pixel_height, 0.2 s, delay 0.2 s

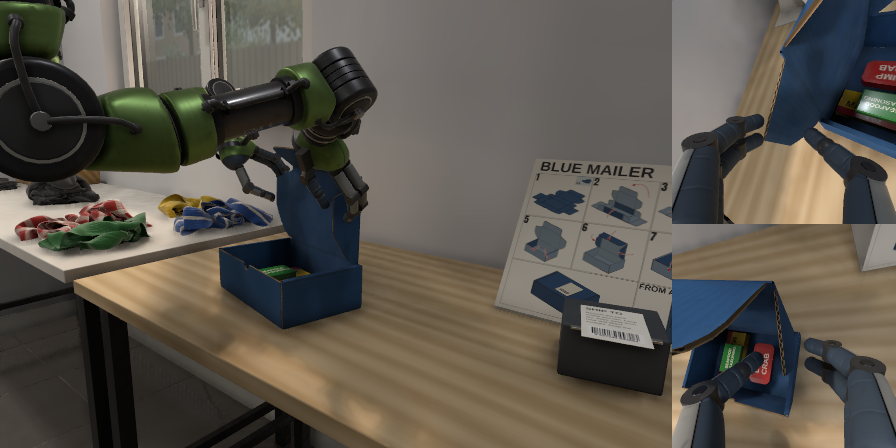R 4 136 783, 23 86 46, 75 14 -64, 44, tips 0 -31 146, 12 30 147, -12 30 147. L -132 141 1054, 73 68 4, -42 50 -76, 44, tips 0 31 145, 12 -30 146, -12 -30 146. Base. Camera 330, 0 21 98, 100 -1 0

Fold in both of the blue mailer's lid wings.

R337207190500500500500t500500500i500500500m500500500 L277187186500500501501t500500500i500500500m500500500
